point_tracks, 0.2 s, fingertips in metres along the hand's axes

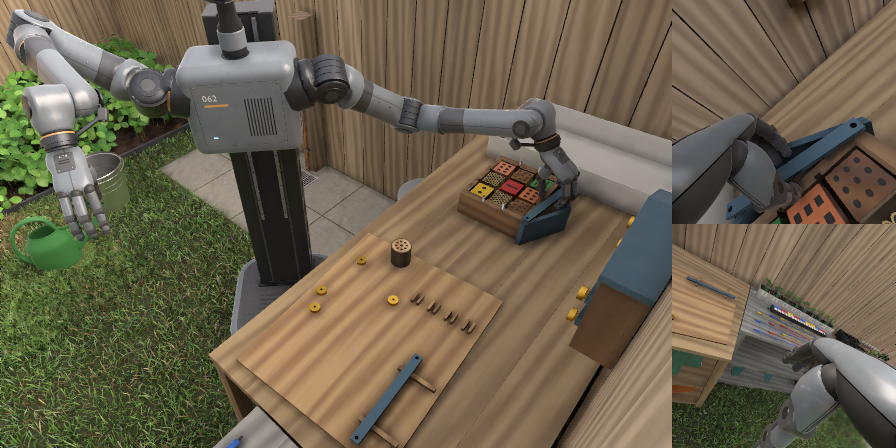R -484 -25 974, 6 73 68, 37 62 -69, 96, tips 17 -13 122, 29 106 123, 6 107 125, -18 107 121. L 576 -72 1281, 4 73 68, -65 -50 58, 36, tips 16 -20 124, 26 -73 124, 6 -73 125, -13 -40 66. Base. Camera 946, -5 -73 -68
0: (71.3, 162.6, 0.893)
1: (96.3, 194.3, 1.015)
2: (97.6, 228.6, 0.934)
3 thumb: (0.017, -0.013, 0.122)
4 index: (0.029, 0.106, 0.123)
5 middle: (0.006, 0.107, 0.125)
6 ring: (-0.018, 0.107, 0.121)
10: (562.8, 159.2, 1.200)
11: (540.9, 191.4, 1.297)
12: (559.9, 201.1, 1.265)
13 thumb: (0.016, -0.020, 0.124)
14 index: (0.026, -0.073, 0.124)
15 middle: (0.006, -0.073, 0.125)
16 ring: (-0.013, -0.040, 0.066)
base: (0.000, 0.000, 0.000)

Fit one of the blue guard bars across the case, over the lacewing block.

10: (562.5, 159.6, 1.200)
11: (540.6, 191.6, 1.298)
12: (559.3, 201.5, 1.266)
13 thumb: (0.017, -0.021, 0.124)
14 index: (0.025, -0.073, 0.124)
15 middle: (0.006, -0.072, 0.124)
